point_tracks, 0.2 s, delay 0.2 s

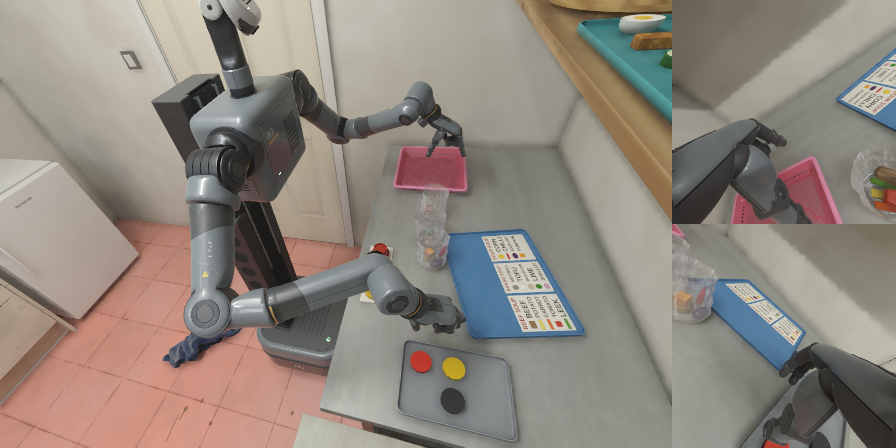R 230 237 719, 13 71 70, 99 -15 -3, 61, tips 17 8 124, 27 85 125, 6 85 124, -13 40 66. L 382 -248 1046, 13 71 69, -99 4 15, 69, tips 17 13 122, 29 -101 125, 6 -44 75, -13 -40 66. Base. Camera 780, -13 -71 -69
0: (437.4, 295.3, 0.635)
1: (414.9, 325.2, 0.720)
2: (449.0, 320.2, 0.718)
3: (0.017, 0.008, 0.124)
4: (0.027, 0.085, 0.125)
5: (0.006, 0.085, 0.124)
6: (-0.013, 0.040, 0.066)
10: (450.4, 118.1, 0.963)
11: (432.4, 152.2, 1.052)
12: (459.3, 150.3, 1.039)
13: (0.017, 0.013, 0.122)
14: (0.029, -0.101, 0.125)
15: (0.006, -0.044, 0.075)
16: (-0.013, -0.040, 0.066)
base: (0.000, 0.000, 0.000)

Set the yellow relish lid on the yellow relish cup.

0: (470.9, 332.0, 0.573)
1: (442.3, 360.1, 0.657)
2: (479.7, 354.9, 0.654)
5: (0.006, 0.086, 0.124)
10: (450.4, 118.2, 0.963)
11: (432.4, 152.2, 1.052)
12: (459.3, 150.3, 1.039)
14: (0.029, -0.105, 0.124)
